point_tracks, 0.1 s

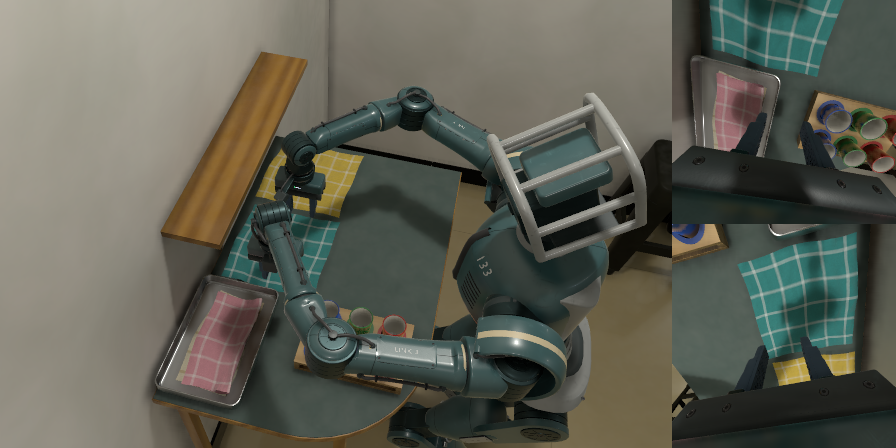R -85 -36 1482, -2 62 78, -97 -20 14, 46. L -131 116 1356, -3 62 78, 97 20 -13, 47. Base. Camera 2064, 2 -62 -78
0: (299.0, 175.0, 1.388)
1: (313.3, 211.0, 1.478)
2: (287.6, 205.7, 1.487)
10: (274.1, 242.8, 1.262)
11: (291.3, 277.6, 1.352)
12: (262.7, 271.2, 1.361)
base: (0.000, 0.000, 0.000)

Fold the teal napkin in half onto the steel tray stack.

0: (299.1, 174.8, 1.389)
1: (313.4, 210.9, 1.478)
2: (287.6, 205.6, 1.487)
10: (274.2, 242.5, 1.263)
11: (291.3, 277.5, 1.352)
12: (262.7, 271.1, 1.361)
base: (0.000, -0.025, 0.000)
